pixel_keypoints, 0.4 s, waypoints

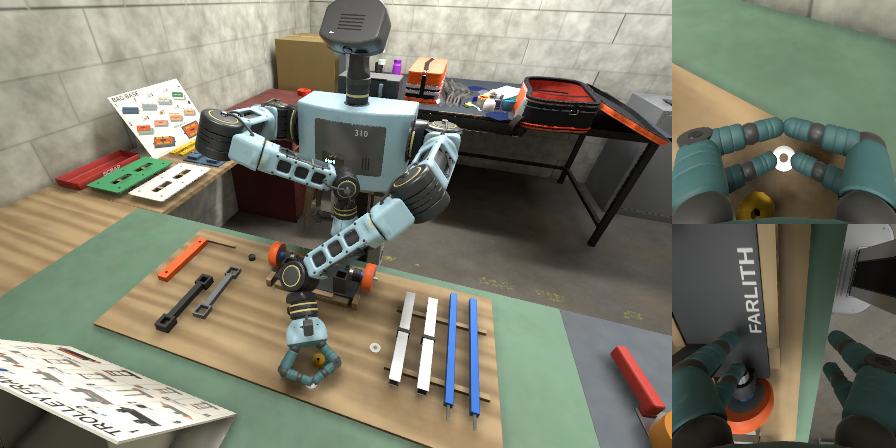R 28 90 894, 3 85 53, 32 -51 80, 85, tips 19 -50 131, 19 50 131, -19 50 131, -19 -50 131. L -46 322 627, 15 94 -32, -98 9 -17, 0, tips 19 7 108, 19 -8 108, -19 -14 109, -19 14 109. Base. Camera 652, 3 -81 -58

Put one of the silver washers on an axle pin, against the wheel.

R508491500503566496514530503t500500500i500500500m500500500r500500500 L483619499482712513492711515t500494495i500510492m500514490r500486490 B500500500
